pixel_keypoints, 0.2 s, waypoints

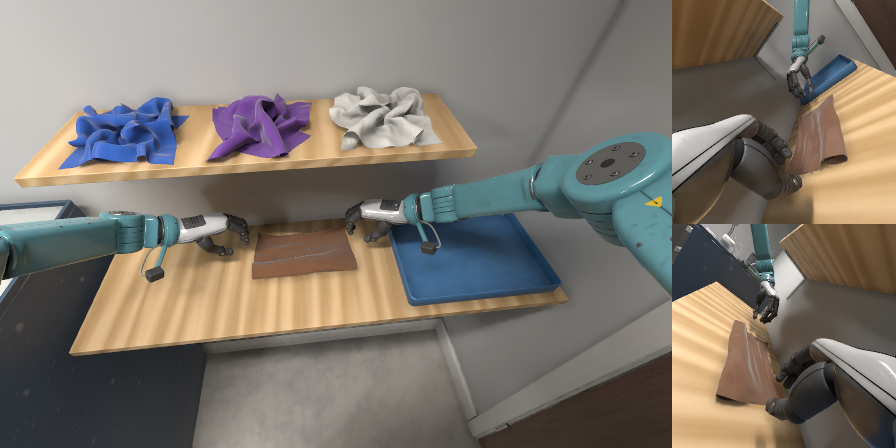R 57 23 720, -35 53 77, -86 -50 -5, 27, tips 15 26 124, 21 67 125, 4 68 126. L -230 49 701, 32 47 82, -77 64 -7, 26, tips 15 -26 124, 21 -67 125, 4 -68 126. Base. Camera 612, 0 -67 -74

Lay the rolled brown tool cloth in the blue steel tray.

R537470493526522495513506507t500500500i500500500m500500500 L377491496400539496412521507t500500500m500500500 B500499500
